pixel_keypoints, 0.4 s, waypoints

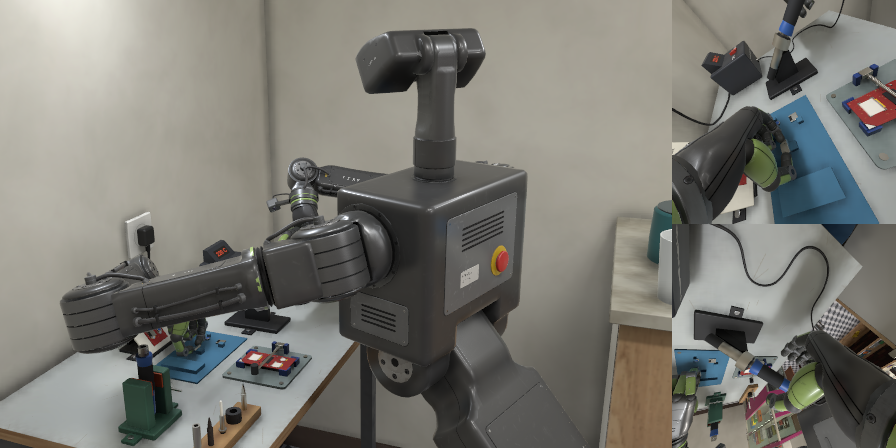R -94 86 1496, -37 57 -74, 61 75 27, 65, tips 15 7 124, 21 87 126, 4 87 125, -12 87 122, -28 90 109. L -277 249 1404, 15 95 26, -30 29 -91, 9, tips 17 -29 107, 18 -62 108, 6 -44 74, -10 -40 66, -22 -39 59. Base. Camera 657, -1 -95 -30

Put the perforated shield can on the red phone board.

R477511500441536500468584501t500501500i500499500m500499500r500499500l500500500 L346601499356690502361683497t500496498i501504498m500500495r500500496l501500496 B500500500
